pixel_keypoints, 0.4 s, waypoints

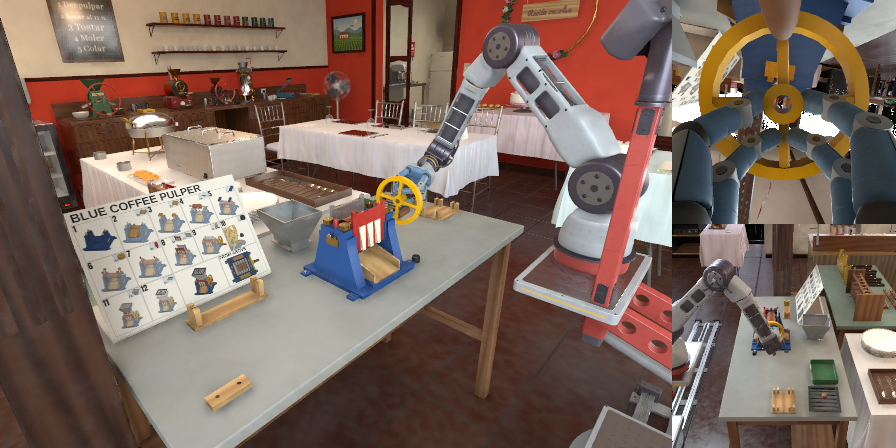R 199 -90 1182, -60 60 -52, 79 36 -49, 24, tips 19 -20 145, 18 20 146, -18 9 145, -18 -10 146. Base. Camera 550, -3 -92 -38

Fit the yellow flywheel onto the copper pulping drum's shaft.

R584433494557462496566466498t499526487i500460477m500464476r500539473 B500500500
